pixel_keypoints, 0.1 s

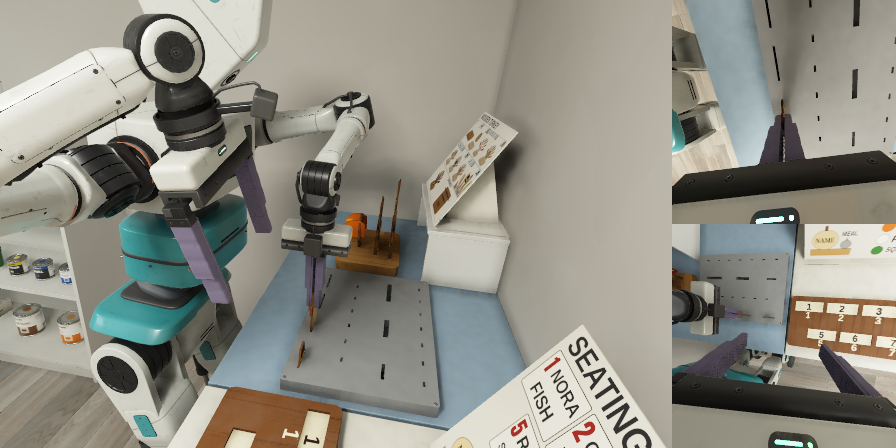R -124 42 526, 16 81 57, -22 59 -78, 128. L -45 156 816, -6 92 39, 98 13 -13, 4. Base. Camera 531, 7 -92 -39

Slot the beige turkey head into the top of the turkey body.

R377427500 L480527496482606496474605495 B500500500
